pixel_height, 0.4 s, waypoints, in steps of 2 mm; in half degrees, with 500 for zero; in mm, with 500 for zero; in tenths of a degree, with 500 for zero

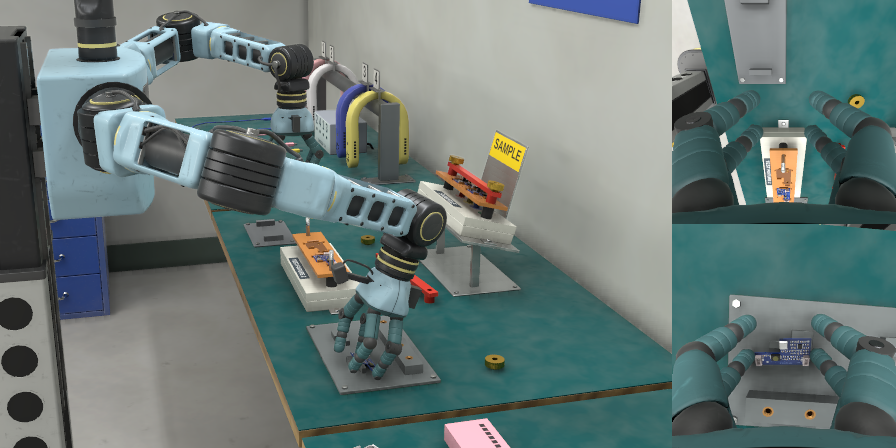R 31 607 1226, -36 92 -12, -32 -1 95, 47, tips 18 -32 131, 19 32 131, -19 34 132, -19 -38 131. L -89 486 1811, 0 100 0, 97 0 23, 42, tips 19 29 131, 19 -29 131, -19 -29 131, -19 29 131. Base. Camera 1436, 0 31 95, 100 0 0

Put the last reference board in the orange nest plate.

R353351417505504481495t500503500i500495500m500496500r500504500 L292171475500500501501t500500500i500499499m500499500r500501499 B500500500
